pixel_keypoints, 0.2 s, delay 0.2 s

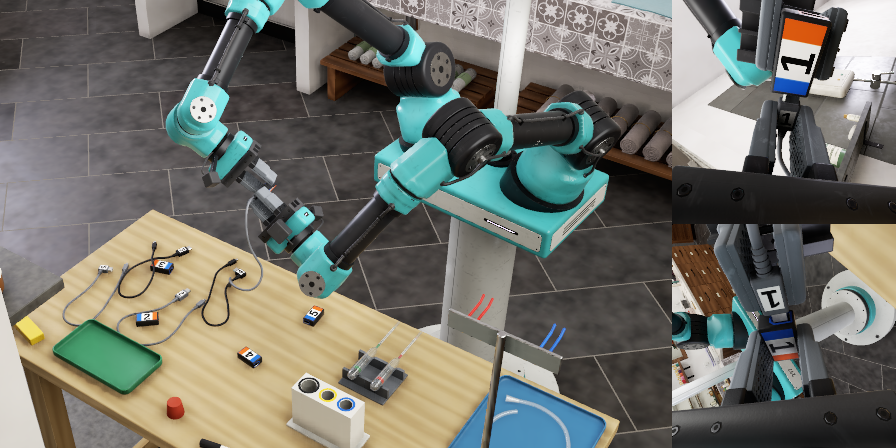R -142 -82 1936, 76 61 22, -64 65 41, 24. L -148 -49 1882, -70 -71 1, -65 64 41, 15. Camera 1362, 0 -79 -61

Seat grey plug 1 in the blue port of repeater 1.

R381380500431432502424442497 L465525501420464499425454503
